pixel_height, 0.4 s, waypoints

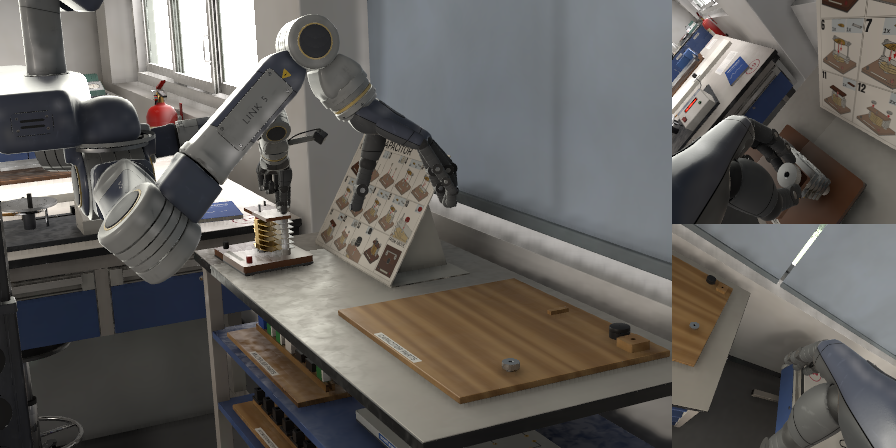R 71 292 1301, 0 100 0, 99 0 14, 96, tips 15 -12 123, 21 106 124, 4 106 125, -13 107 122, -28 104 102. L -144 514 2271, -1 100 -1, 8 -1 -100, 21, tips 15 -29 124, 24 -64 125, 6 -64 126, -10 -40 63, -21 -39 57. Base. Camera 651, -1 24 97, 100 5 0

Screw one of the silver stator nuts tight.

R400197360t500500500 L282205138500595499485t501484495i499508498m500509497r500500495l501499497 B500500500
